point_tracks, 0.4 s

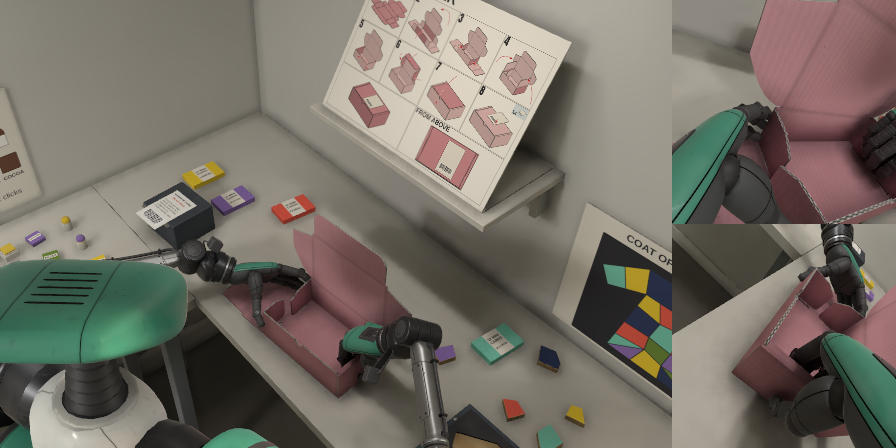R 41 283 1388, -3 72 69, -77 -46 44, 7, tips 16 37 122, 22 59 125, 4 59 124, -13 57 121, -27 58 109. L -96 168 1490, 59 79 -15, -74 46 -49, 96, tips 15 23 117, 21 -123 114, 4 -121 118, -12 -112 119, -28 -110 97. Base. Camera 1972, 0 -74 -68
0: (359.8, 332.9, 1.304)
1: (362.0, 375.5, 1.382)
2: (351.1, 367.8, 1.394)
3: (0.016, 0.037, 0.122)
4: (0.022, 0.059, 0.125)
5: (0.004, 0.059, 0.124)
6: (-0.013, 0.057, 0.121)
7: (-0.027, 0.058, 0.109)
10: (254.2, 258.2, 1.508)
11: (265.6, 320.0, 1.461)
12: (309.5, 290.8, 1.518)
13: (0.015, 0.023, 0.117)
14: (0.021, -0.123, 0.114)
15: (0.004, -0.121, 0.118)
16: (-0.012, -0.112, 0.119)
17: (-0.028, -0.110, 0.097)
base: (0.000, 0.000, 0.000)

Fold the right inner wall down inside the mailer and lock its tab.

0: (364.9, 335.9, 1.299)
1: (361.0, 374.5, 1.383)
2: (352.9, 368.2, 1.391)
3: (0.021, 0.074, 0.101)
4: (0.020, 0.038, 0.115)
5: (0.005, 0.048, 0.120)
6: (-0.012, 0.051, 0.119)
7: (-0.027, 0.056, 0.109)
10: (254.4, 258.5, 1.509)
11: (265.9, 320.2, 1.461)
12: (309.7, 291.1, 1.519)
13: (0.014, 0.017, 0.119)
14: (0.021, -0.116, 0.118)
15: (0.003, -0.112, 0.121)
